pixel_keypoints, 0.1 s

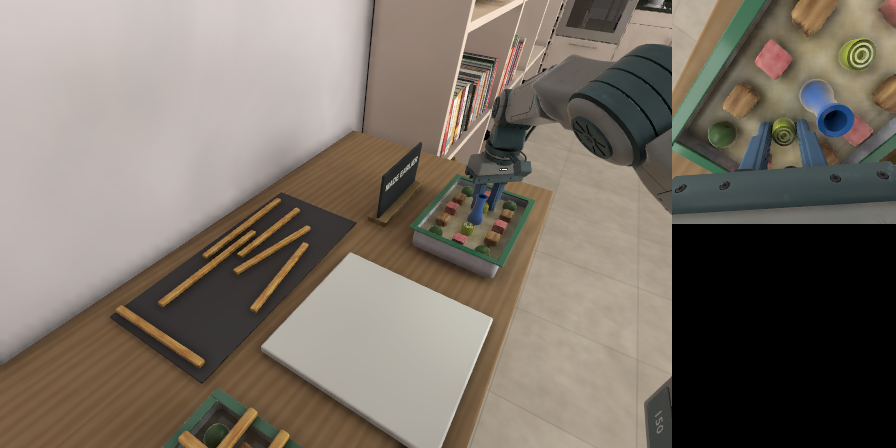R 334 -43 875, -4 79 61, -98 7 -16, 28. Base. Camera 537, 4 -79 -62

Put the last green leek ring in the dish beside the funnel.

R661400500656469500634471499 B500500500
